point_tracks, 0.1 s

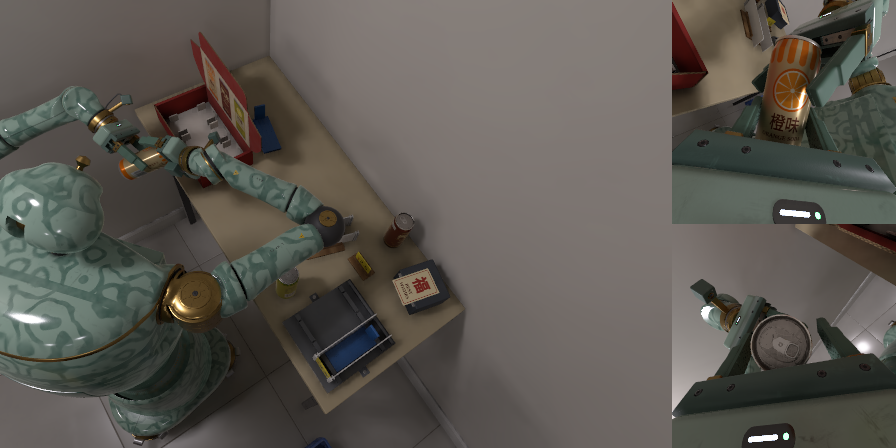R -449 -179 1139, -82 -21 53, 39 48 79, 87. L -476 -157 1142, 72 67 19, -9 37 -93, 57. Base. Camera 1250, 14 -41 -90
0: (188.1, 158.4, 1.076)
1: (141.9, 138.8, 1.097)
2: (171.5, 164.4, 1.181)
10: (108.3, 127.4, 1.119)
11: (139.5, 164.7, 1.106)
12: (154.1, 157.4, 1.177)
base: (0.000, 0.000, 0.000)

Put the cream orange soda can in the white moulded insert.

0: (187.8, 158.3, 1.075)
1: (139.3, 136.6, 1.090)
2: (173.2, 166.1, 1.187)
10: (108.2, 127.3, 1.118)
11: (140.3, 164.1, 1.109)
12: (153.2, 157.7, 1.172)
